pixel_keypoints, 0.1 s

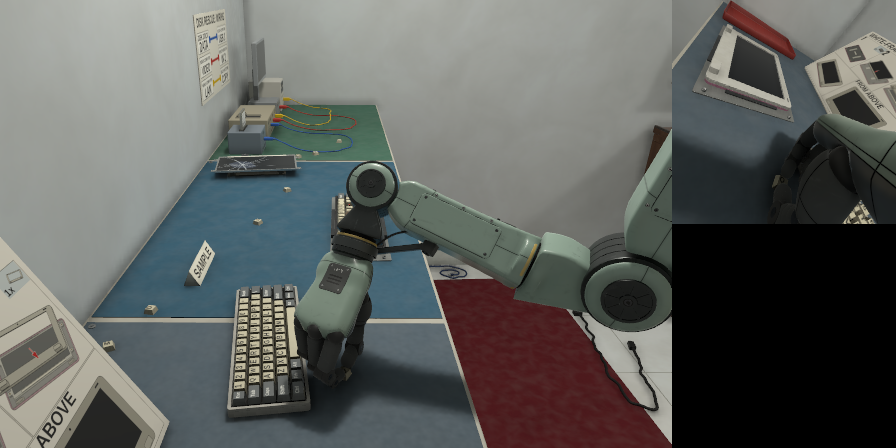R 5 209 743, -1 91 41, -51 35 -79, 2, tips 23 40 129, 25 69 131, 8 52 82, -13 48 73. Base. Camera 505, 0 -91 -41

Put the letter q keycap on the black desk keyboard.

R504595490506702488500712493t501506498i501495498m500500497r500501498 B500500500
